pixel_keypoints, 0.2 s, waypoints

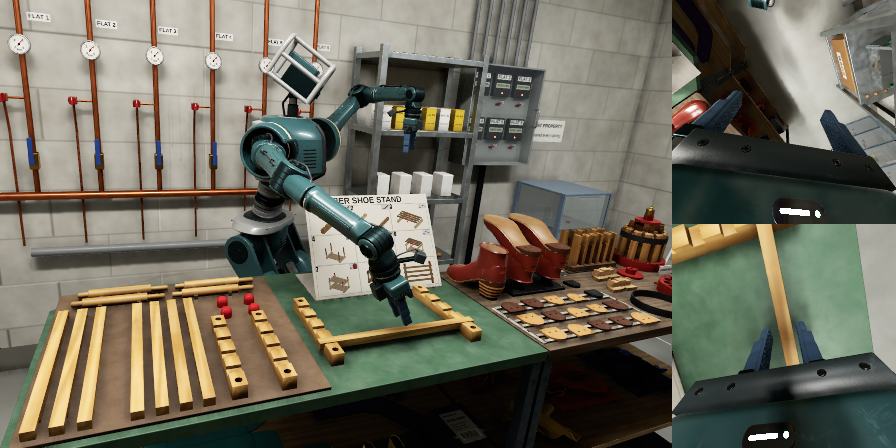R 157 218 1100, 33 84 42, 37 29 -88, 34. L 292 -303 1848, -7 96 28, 34 -25 91, 110. Base. Camera 578, 7 -96 -28

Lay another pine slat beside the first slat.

R550572499559624499570639499 L575340500 B500500500
